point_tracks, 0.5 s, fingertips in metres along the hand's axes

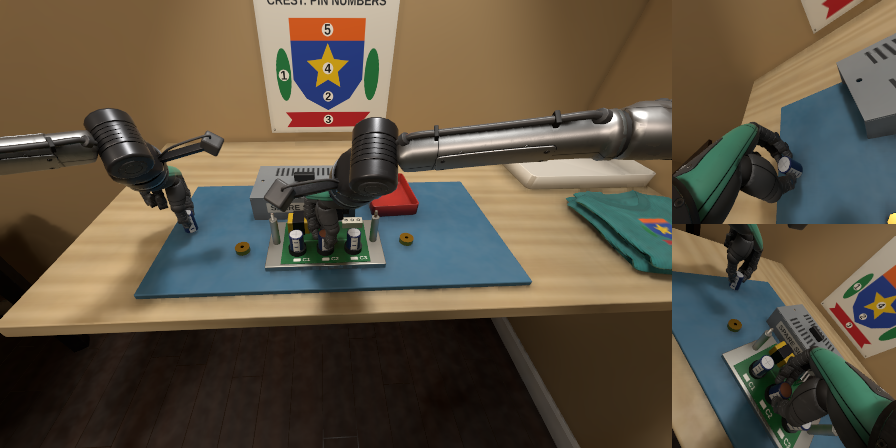R -20 22 488, 1 76 66, -46 -58 67, 17, tips 15 31 124, 24 62 125, 6 64 125, -10 40 63, -21 39 57. L -289 -13 542, 0 76 65, 42 59 -69, 17, tips 15 -31 124, 24 -64 125, 6 -62 125, -10 -40 63, -21 -40 57. Base. Head -3 33. Camera 393, 1 -76 -65
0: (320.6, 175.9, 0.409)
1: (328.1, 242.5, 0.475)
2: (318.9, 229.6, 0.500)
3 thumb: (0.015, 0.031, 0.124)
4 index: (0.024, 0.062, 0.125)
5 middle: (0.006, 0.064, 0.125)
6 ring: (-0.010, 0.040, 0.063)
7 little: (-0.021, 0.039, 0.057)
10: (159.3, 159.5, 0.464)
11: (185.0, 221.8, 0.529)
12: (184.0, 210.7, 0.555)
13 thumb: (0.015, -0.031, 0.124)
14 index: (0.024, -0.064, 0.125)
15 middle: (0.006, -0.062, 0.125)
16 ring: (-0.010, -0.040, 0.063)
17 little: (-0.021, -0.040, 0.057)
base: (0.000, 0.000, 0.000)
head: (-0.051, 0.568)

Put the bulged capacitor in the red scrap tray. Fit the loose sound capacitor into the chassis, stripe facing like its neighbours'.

0: (320.5, 168.5, 0.402)
1: (326.1, 234.3, 0.473)
2: (320.7, 226.8, 0.487)
3 thumb: (0.018, 0.055, 0.114)
4 index: (0.022, 0.052, 0.121)
5 middle: (0.006, 0.050, 0.119)
6 ring: (-0.010, 0.040, 0.058)
7 little: (-0.021, 0.040, 0.053)
10: (156.9, 153.1, 0.456)
11: (183.2, 214.8, 0.526)
12: (182.6, 208.2, 0.542)
13 thumb: (0.017, -0.050, 0.118)
14 index: (0.022, -0.054, 0.123)
15 middle: (0.006, -0.054, 0.122)
16 ring: (-0.010, -0.041, 0.058)
17 little: (-0.021, -0.040, 0.054)
